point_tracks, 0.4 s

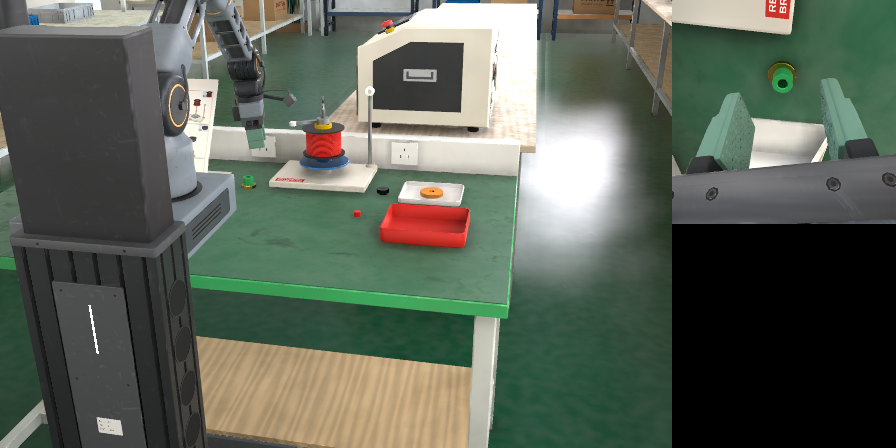R -198 -212 1887, 12 91 40, 4 39 -92, 54. Base. Camera 651, -2 -92 -38
0: (248.3, 91.9, 1.840)
1: (256.8, 134.5, 1.921)
2: (255.3, 143.0, 1.853)
base: (0.000, 0.000, 0.000)

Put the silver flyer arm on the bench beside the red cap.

0: (263.6, 62.7, 1.817)
1: (277.8, 105.7, 1.898)
2: (278.3, 113.1, 1.831)
